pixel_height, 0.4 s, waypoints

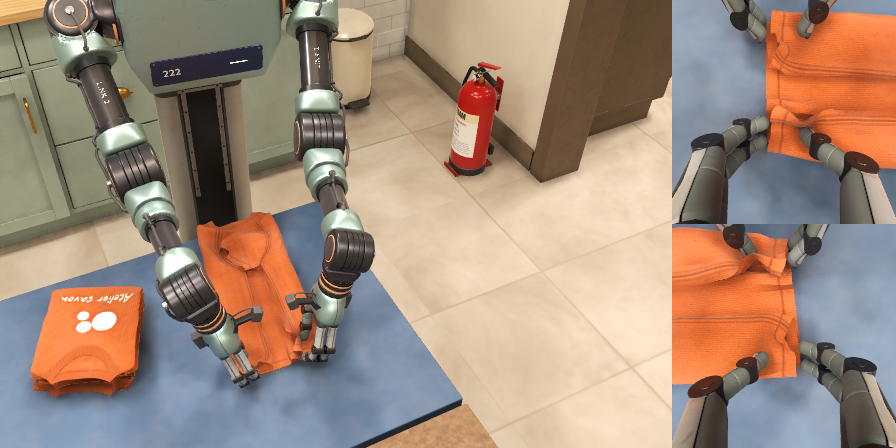R -157 1141 842, 31 95 9, 32 -1 -95, 33, tips 0 -25 145, 12 24 147, -12 26 147. L -43 1141 888, -30 95 -11, -31 1 95, 33, tips 0 25 146, 12 -24 147, -12 -26 147. Base. Camera 1162, 0 68 73, 100 -1 0

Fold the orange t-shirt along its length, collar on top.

R244361019501500500487t500507500i500492500m500493500 L306341018501500501486t500492500i500508500m500506500 B500500500
